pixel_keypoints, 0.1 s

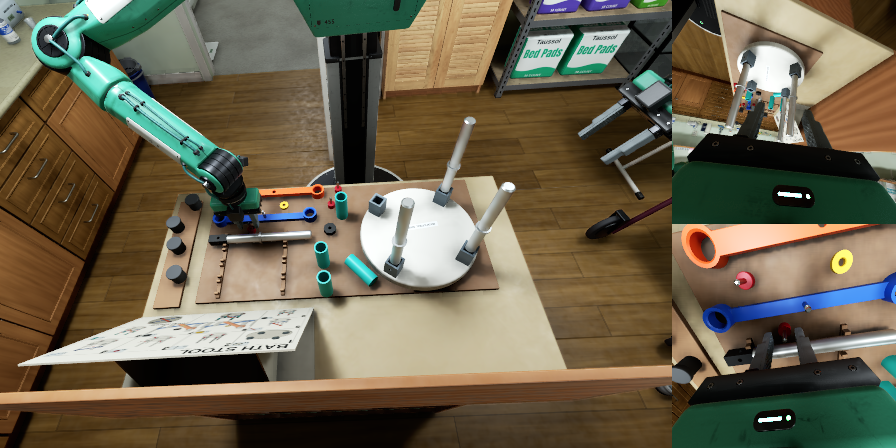R -234 -1 871, 6 54 84, 100 -7 -3, 32. L 483 -146 602, -59 55 59, 22 81 -54, 56. Base. Camera 766, -5 -54 -84

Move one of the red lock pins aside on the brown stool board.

R399459507403501506423499506 L837304500 B500500500
